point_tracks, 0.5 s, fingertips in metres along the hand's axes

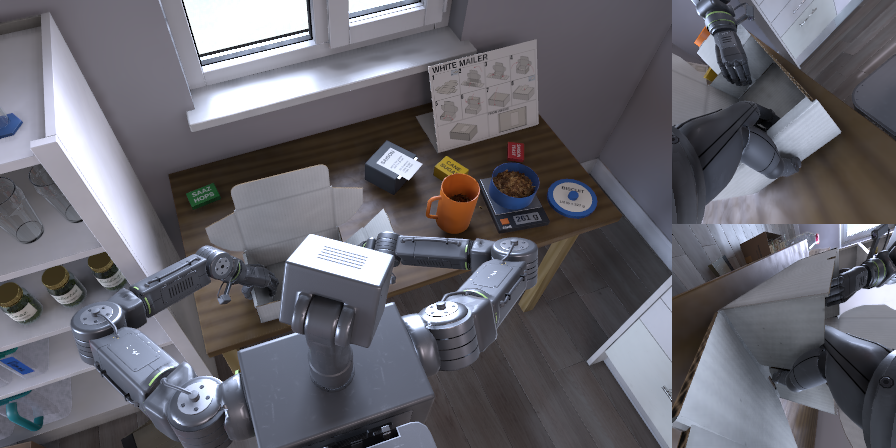R 22 104 1435, -8 4 100, -97 24 -9, 0, tips 12 32 104, 17 41 105, 4 42 104, -10 41 103, -24 41 92. L -200 184 1377, -7 60 80, -95 20 -23, 41, tips 13 -18 104, 18 -70 105, 3 -72 105, -10 -70 102, -23 -70 92. Base. Camera 1261, -3 -57 -82
0: (347.6, 262.9, 1.316)
1: (346.6, 260.4, 1.436)
2: (339.5, 262.2, 1.435)
3 thumb: (0.012, 0.032, 0.104)
4 index: (0.017, 0.041, 0.105)
5 middle: (0.004, 0.042, 0.104)
6 ring: (-0.010, 0.041, 0.103)
7 little: (-0.024, 0.041, 0.092)
10: (255.9, 269.5, 1.281)
11: (246.7, 296.3, 1.370)
12: (269.6, 291.0, 1.384)
13 thumb: (0.013, -0.018, 0.104)
14 index: (0.018, -0.070, 0.105)
15 middle: (0.003, -0.072, 0.105)
16 ring: (-0.010, -0.070, 0.102)
17 little: (-0.023, -0.070, 0.092)
base: (0.000, 0.000, 0.000)

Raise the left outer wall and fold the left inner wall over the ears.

0: (347.5, 262.9, 1.320)
1: (346.8, 260.9, 1.440)
2: (339.7, 262.7, 1.438)
3 thumb: (0.021, 0.062, 0.089)
4 index: (0.016, 0.021, 0.094)
5 middle: (0.004, 0.038, 0.102)
6 ring: (-0.009, 0.036, 0.101)
7 little: (-0.023, 0.038, 0.091)
10: (253.5, 272.3, 1.288)
11: (244.9, 298.9, 1.377)
12: (266.6, 293.8, 1.390)
13 thumb: (0.013, -0.020, 0.104)
14 index: (0.018, -0.069, 0.105)
16 ring: (-0.010, -0.069, 0.102)
